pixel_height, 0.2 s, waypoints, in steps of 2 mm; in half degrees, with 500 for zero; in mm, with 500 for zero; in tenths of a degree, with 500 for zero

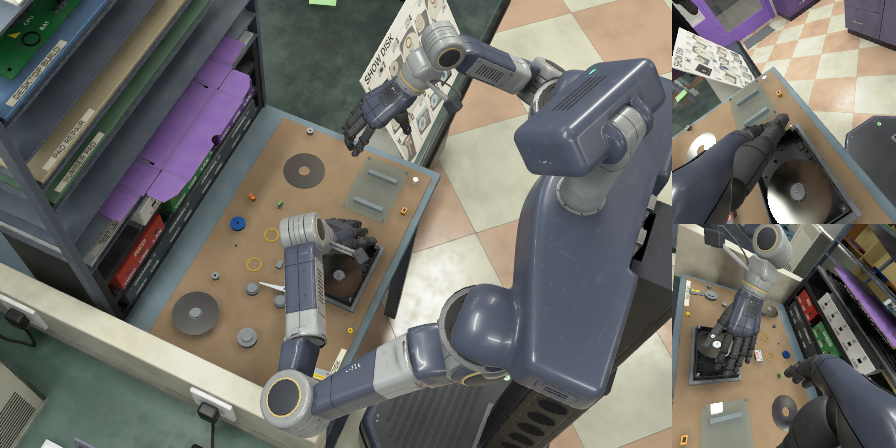R 123 1254 883, 0 100 0, -91 0 -42, 96, tips 15 -12 123, 21 106 124, 4 106 125, -13 107 122, -28 104 102. L 47 1406 679, 4 97 -22, -47 -18 -87, 28, tips 60 -101 76, 25 -139 103, 4 -151 105, -17 -141 102, -39 -122 86. Base. Camera 2359, 2 88 48, 100 -3 0

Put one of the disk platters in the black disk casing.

R380139553 L340264477500500500472t489527513i491567525m500586506r504566510l506541515
